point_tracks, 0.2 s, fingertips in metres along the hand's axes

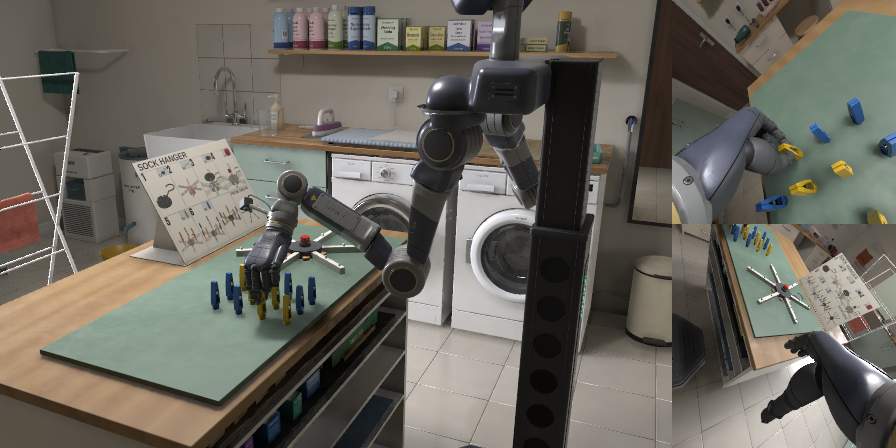R 315 -137 1883, 0 96 30, -94 10 -32, 96, tips 15 -12 123, 21 106 124, 4 106 125, -13 107 122, -28 104 102. L -156 151 1326, 1 95 30, 44 -27 86, 0, tips 15 -37 124, 16 -58 125, 6 -44 72, -10 -40 65, -21 -40 58. Base. Camera 603, -1 -95 -30
0: (443.1, 136.4, 1.848)
1: (458.4, 175.2, 1.902)
2: (423.6, 178.3, 1.865)
3 thumb: (0.015, -0.012, 0.123)
4 index: (0.021, 0.106, 0.124)
5 middle: (0.004, 0.106, 0.125)
6 ring: (-0.013, 0.107, 0.122)
7 little: (-0.028, 0.104, 0.102)
10: (257.8, 240.9, 1.290)
11: (262.8, 293.6, 1.334)
12: (257.7, 297.1, 1.317)
13 thumb: (0.015, -0.037, 0.124)
14 index: (0.016, -0.058, 0.125)
15 middle: (0.006, -0.044, 0.072)
16 ring: (-0.010, -0.040, 0.065)
17 little: (-0.021, -0.040, 0.058)
base: (0.000, 0.000, 0.000)

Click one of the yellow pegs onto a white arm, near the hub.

0: (443.1, 136.4, 1.848)
1: (458.4, 175.2, 1.902)
2: (423.6, 178.2, 1.865)
10: (257.9, 239.1, 1.289)
11: (263.0, 291.9, 1.333)
12: (257.8, 295.4, 1.316)
13 thumb: (0.016, -0.045, 0.121)
14 index: (0.017, -0.051, 0.122)
15 middle: (0.006, -0.044, 0.070)
16 ring: (-0.010, -0.040, 0.062)
17 little: (-0.021, -0.039, 0.057)
